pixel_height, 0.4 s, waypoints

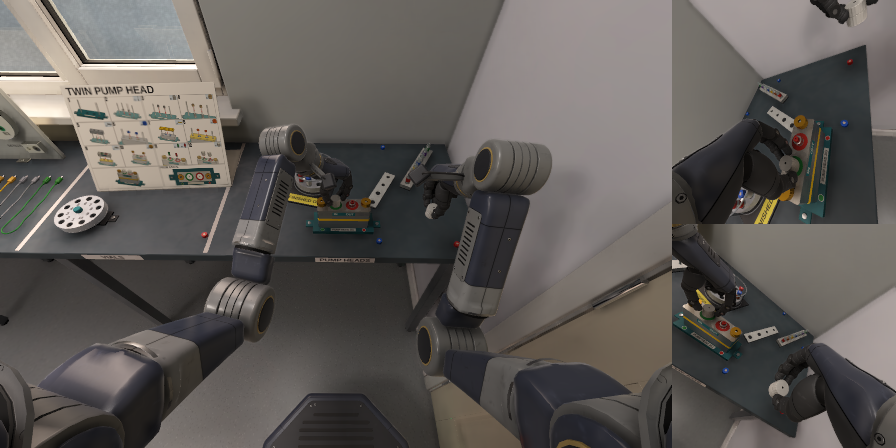R 206 442 389, 0 100 0, -1 0 100, 18, tips 14 30 124, 24 62 126, 6 63 125, -10 43 56, -22 41 51. L -1 525 493, 0 100 -1, -77 -1 -63, 23, tips 16 -27 124, 24 -65 125, 6 -65 125, -9 -40 60, -21 -39 54. Base. Head 0 52. Camera 636, 0 79 61, 100 0 0

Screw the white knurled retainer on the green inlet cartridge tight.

R432206193500500500485t501512497i498492497m500495498r500499501l501499501 L335197111500412501501t499500500i500499500m500499500r500500502l500500502 B500500500
